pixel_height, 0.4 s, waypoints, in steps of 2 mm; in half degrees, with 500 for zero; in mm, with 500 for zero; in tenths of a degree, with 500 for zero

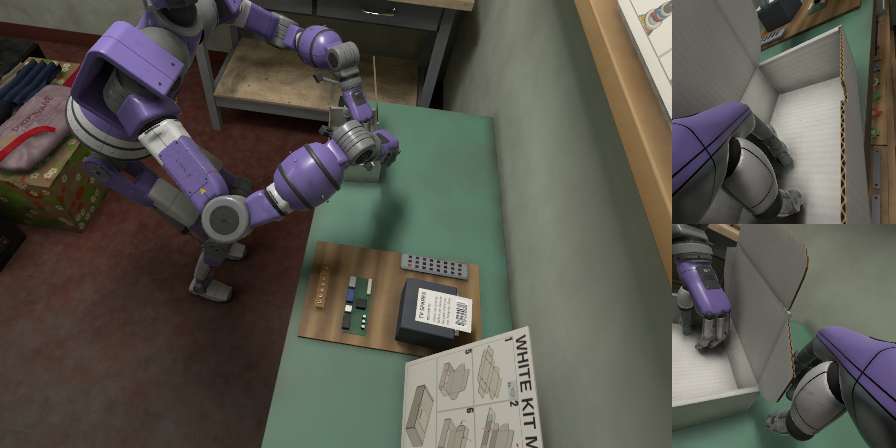R 137 781 750, 5 98 18, 68 -16 71, 22, tips 15 29 124, 21 66 126, 4 65 125, -12 66 122. L 101 896 965, 2 100 -3, -52 3 86, 27, tips 15 -26 124, 21 -68 126, 4 -67 125, -12 -68 121. Base. Camera 1674, 4 81 58, 100 -5 0

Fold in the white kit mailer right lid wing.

R366161443518497480499t500500500i501497499m500500500 L353137384500500500498t499498501i500499500m500500500r500500500 B500500500
